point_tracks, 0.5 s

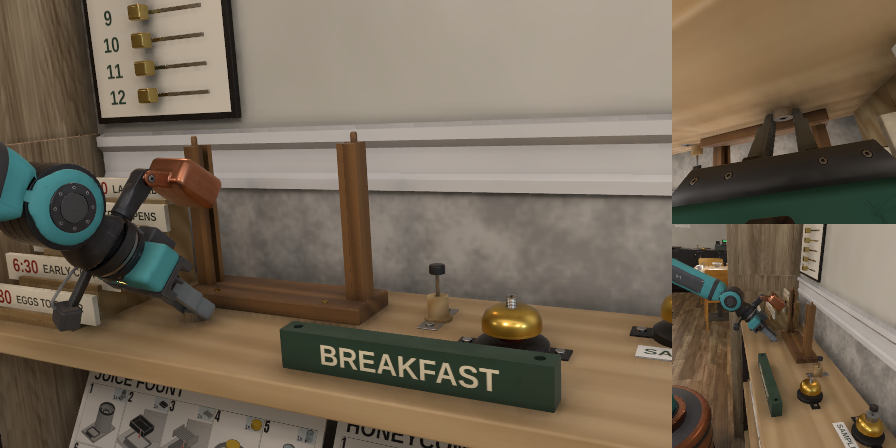R -172 99 841, 50 53 69, -78 -7 62, 25. Camera 1129, -7 -98 -20
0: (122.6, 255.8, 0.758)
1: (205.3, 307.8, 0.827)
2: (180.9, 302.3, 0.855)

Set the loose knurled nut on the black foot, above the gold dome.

0: (171.5, 201.6, 0.721)
1: (250.2, 260.7, 0.791)
2: (239.2, 258.5, 0.805)
